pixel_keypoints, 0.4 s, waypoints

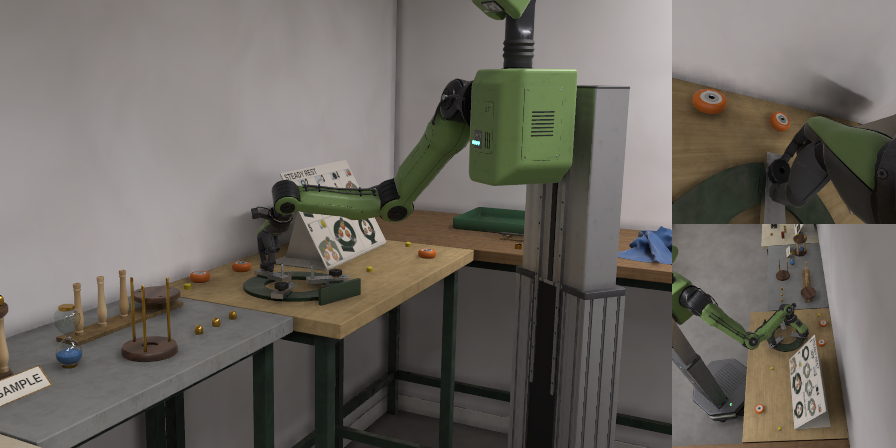R -182 107 2113, -1 98 18, -40 -17 90, 20, tips 15 22 124, 16 70 125, 7 45 65, -10 42 57. Base. Camera 537, 1 -98 -18

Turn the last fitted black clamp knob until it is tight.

R431493500432561503430557498t481509500i518492500m500500503r500500503 B500500500
